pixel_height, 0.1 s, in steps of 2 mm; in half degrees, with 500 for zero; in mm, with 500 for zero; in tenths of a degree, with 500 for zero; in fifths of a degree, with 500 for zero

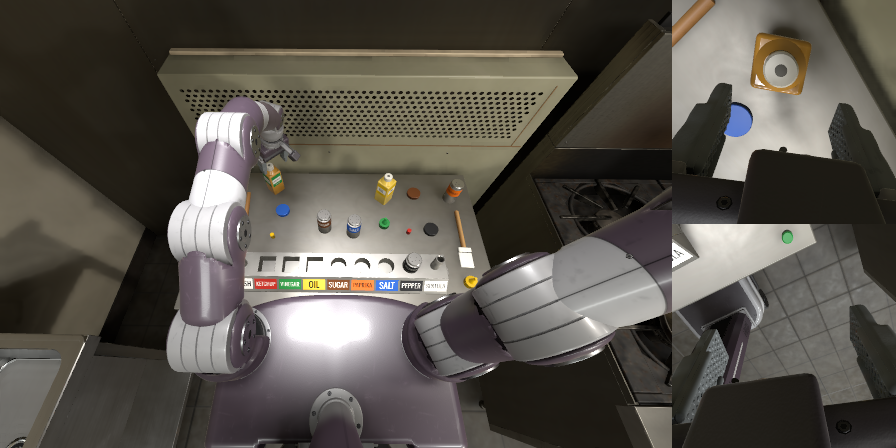R 457 615 155, 0 100 0, 97 0 -26, 94. L -212 666 619, -17 97 18, 72 0 69, 75. Base. Head 0 60. Camera 1688, 0 87 50, 100 0 0

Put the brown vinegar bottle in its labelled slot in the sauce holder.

R530296536 L273163509500500500500
